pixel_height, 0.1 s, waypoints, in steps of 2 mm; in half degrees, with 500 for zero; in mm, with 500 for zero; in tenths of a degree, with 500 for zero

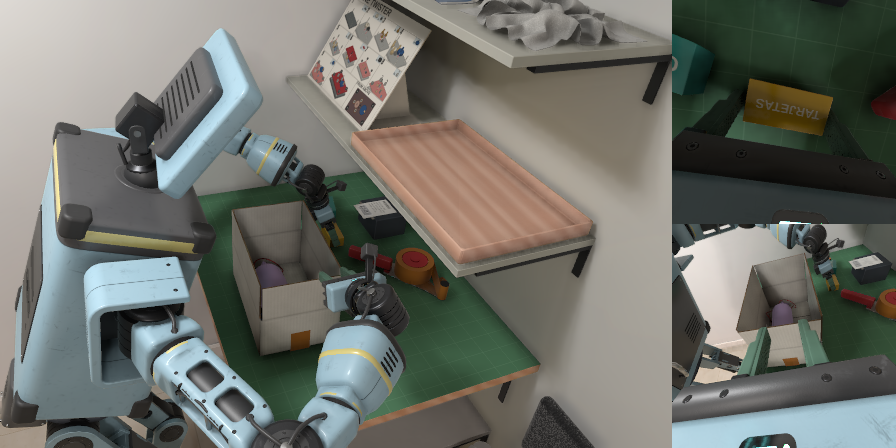R 51 737 863, -37 38 85, 92 0 40, 36. L 59 1020 1398, 34 93 11, 32 0 -95, 95. Base. Camera 1861, 4 58 82, 100 -7 0

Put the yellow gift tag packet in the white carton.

L330231421500500500494 B500500500
